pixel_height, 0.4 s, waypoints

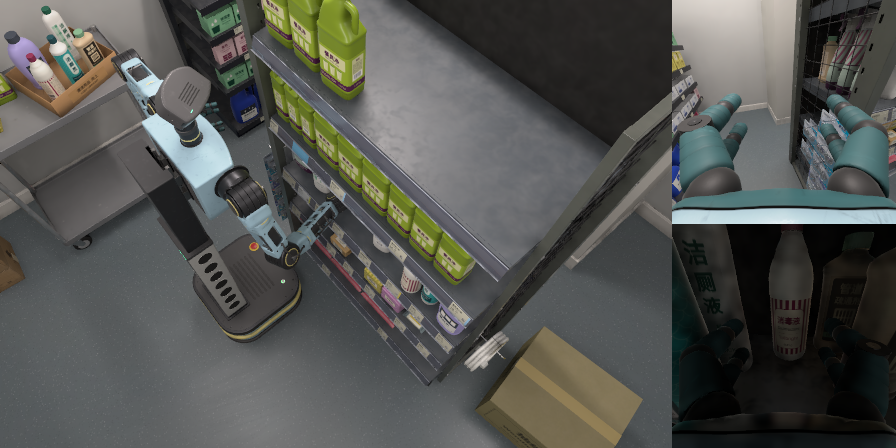R 110 1557 1092, 71 0 71, 71 -1 -71, 84, tips 18 -50 131, 19 50 131, -19 49 131, -19 -50 131. L -531 1549 1344, 94 0 33, 33 0 -94, 89, tips 19 52 131, 19 -52 131, -19 -52 131, -19 52 131. Base. Camera 1655, -3 88 48, 100 3 0

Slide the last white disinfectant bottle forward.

R397151095500511501501t500501500i500500500m500501500r500500500 L217116106500500500499t500500500i500500500m500500500r500500500
